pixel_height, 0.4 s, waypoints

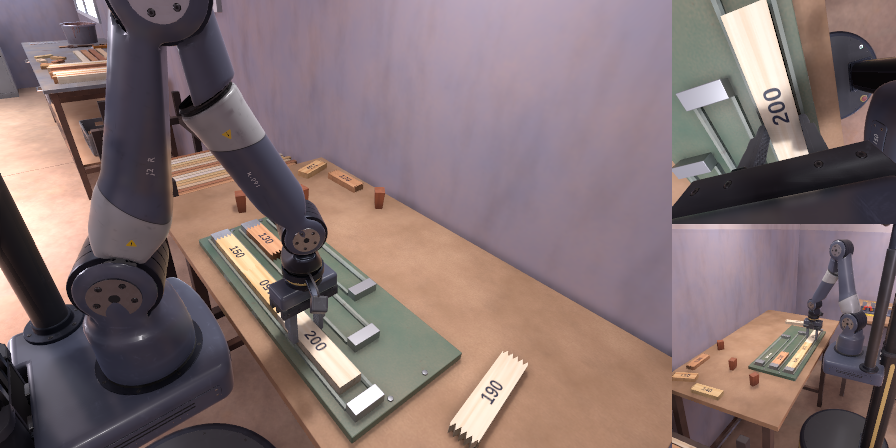R -42 548 488, 2 100 -1, -80 1 -61, 44. Base. Camera 590, 1 54 84, 100 -2 0

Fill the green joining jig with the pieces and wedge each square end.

R304326042501500501524 B500500500
